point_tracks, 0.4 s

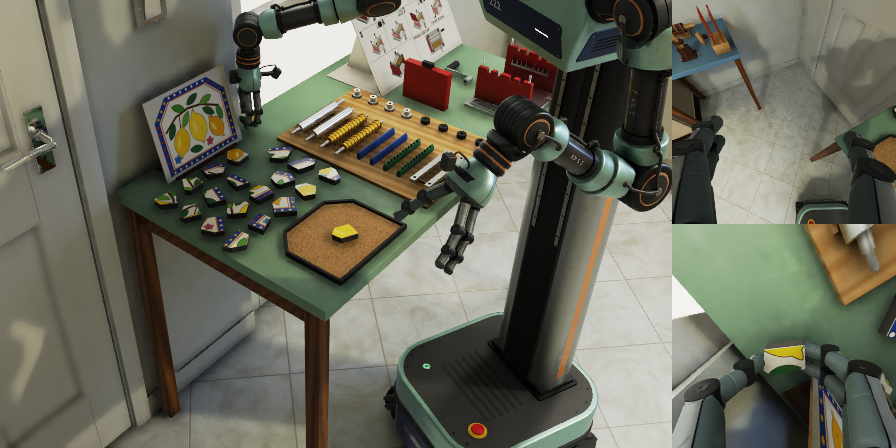R -222 -272 2069, -7 78 62, 36 60 -71, 40, tips 0 -29 146, 12 28 147, -12 29 147. L 140 20 1304, -64 75 17, -41 -52 75, 126, tips 0 75 145, 12 -74 147, -12 -74 147. Base. Camera 1130, 2 -78 -63
0: (247.2, 73.0, 1.994)
1: (243.6, 109.4, 2.090)
2: (250.4, 121.5, 2.048)
3: (0.000, -0.029, 0.146)
4: (0.012, 0.028, 0.147)
5: (-0.012, 0.029, 0.147)
10: (473.1, 178.5, 1.283)
11: (401.4, 212.4, 1.359)
12: (446.1, 261.0, 1.249)
13: (0.000, 0.075, 0.145)
14: (0.012, -0.074, 0.147)
15: (-0.012, -0.074, 0.147)
base: (0.000, 0.000, 0.000)

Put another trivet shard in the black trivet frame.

0: (268.2, 75.9, 1.926)
1: (263.7, 116.2, 2.013)
2: (276.0, 123.2, 1.989)
3: (0.000, -0.017, 0.143)
4: (0.012, 0.019, 0.145)
5: (-0.012, 0.019, 0.145)
10: (473.3, 178.6, 1.283)
11: (401.5, 212.5, 1.359)
12: (446.2, 261.1, 1.249)
